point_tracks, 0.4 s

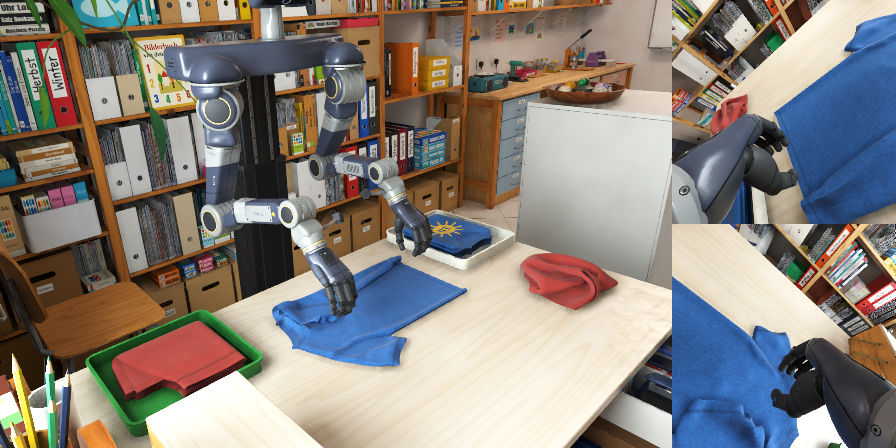R 8 187 1201, 5 92 38, 67 26 -69, 31, tips 16 27 123, 21 71 125, 4 74 125, -12 73 122, -28 75 109. L 209 71 1469, 5 93 38, -65 -26 71, 36, tips 15 -21 124, 21 -73 125, 4 -72 125, -13 -73 121, -27 -76 110. Base. Camera 717, -5 -92 -38
0: (336.0, 257.0, 1.155)
1: (331.1, 299.3, 1.219)
2: (345.8, 307.1, 1.184)
3: (0.016, 0.027, 0.123)
4: (0.021, 0.071, 0.125)
5: (0.004, 0.074, 0.125)
6: (-0.012, 0.073, 0.122)
7: (-0.028, 0.075, 0.109)
10: (408.5, 208.6, 1.424)
11: (400.8, 245.1, 1.489)
12: (415.7, 250.9, 1.449)
13: (0.015, -0.021, 0.124)
14: (0.021, -0.073, 0.125)
15: (0.004, -0.072, 0.125)
16: (-0.013, -0.073, 0.121)
17: (-0.027, -0.076, 0.110)
base: (0.000, 0.000, 0.000)

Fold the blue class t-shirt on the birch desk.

0: (353.4, 261.1, 1.118)
1: (347.1, 304.1, 1.183)
2: (363.8, 313.5, 1.143)
3: (0.015, 0.022, 0.124)
4: (0.021, 0.073, 0.125)
5: (0.004, 0.072, 0.125)
7: (-0.028, 0.076, 0.109)
10: (422.8, 211.2, 1.384)
11: (416.1, 249.2, 1.445)
12: (428.1, 253.8, 1.414)
13: (0.016, -0.029, 0.123)
14: (0.021, -0.069, 0.125)
15: (0.004, -0.070, 0.125)
16: (-0.013, -0.072, 0.121)
17: (-0.027, -0.074, 0.110)
